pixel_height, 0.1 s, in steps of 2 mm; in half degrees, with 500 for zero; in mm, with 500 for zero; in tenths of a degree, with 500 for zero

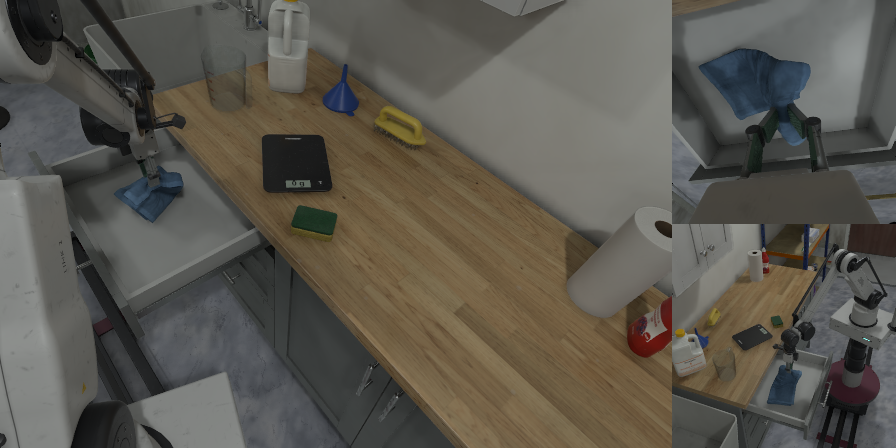R -370 736 731, 0 100 0, 65 0 -76, 9. Base. Camera 1633, 9 76 65, 99 -11 0

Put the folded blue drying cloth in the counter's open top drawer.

R165206423499500500499 B500500500
